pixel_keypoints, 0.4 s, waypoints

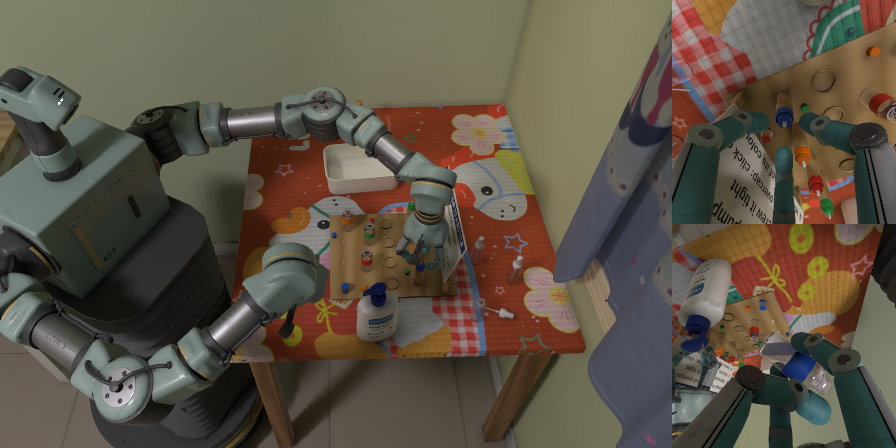R -52 111 1032, 7 16 98, -70 -69 16, 28, tips 0 28 102, 19 5 151, -18 4 150. L 194 76 1213, 3 63 78, -99 13 -6, 33, tips 0 25 146, 21 -12 147, -21 -12 147. Base. Camera 1102, -3 -64 -77

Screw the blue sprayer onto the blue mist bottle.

R476544509483572507465567500i481496493m518496493 L590498500572551500597546500t500500500i499501500m500500500 B500500500
